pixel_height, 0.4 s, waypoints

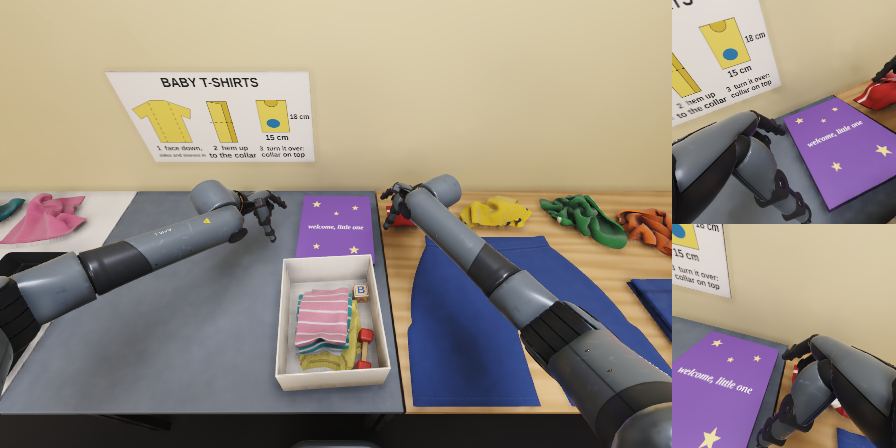R 150 609 589, -42 91 3, 13 2 99, 70, tips 17 -13 122, 29 104 124, 6 44 75, -13 41 67. L -164 592 532, 37 93 -1, -3 0 -100, 70, tips 16 12 122, 29 -105 124, 6 -43 75, -13 -40 67. Base. Head 0 49. Camera 748, 0 75 66, 100 0 0

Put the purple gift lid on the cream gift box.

R386210136500500500501t500500501i500502500m500500500r500500500 L284212132496489494501t500500500i500500500m500500500r500500500 B500500500 E500500
